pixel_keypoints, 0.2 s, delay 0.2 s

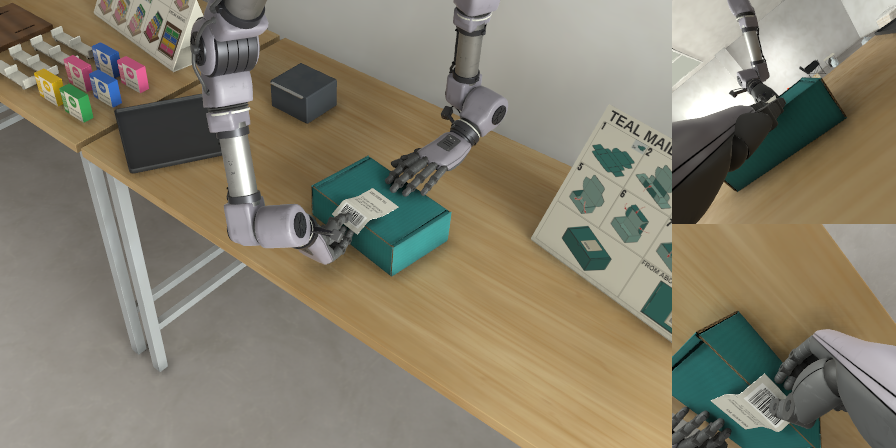R 20 5 1538, 54 -46 71, -7 81 58, 19, tips 14 28 125, 22 63 125, 5 63 125, -11 40 66, -27 37 59. L 175 -71 1677, -30 86 41, 68 -11 72, 29, tips 56 -104 74, 30 -142 97, 5 -153 102, -20 -145 98, -44 -122 86. Base. Camera 1915, 0 -74 -67

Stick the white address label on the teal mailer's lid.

R470540496507485496505505493t503507499i500500500m500500500r500500499l500500500 L600374500588448500575452503t500500500i499502503m500504505r500501500l500501499 B500500500
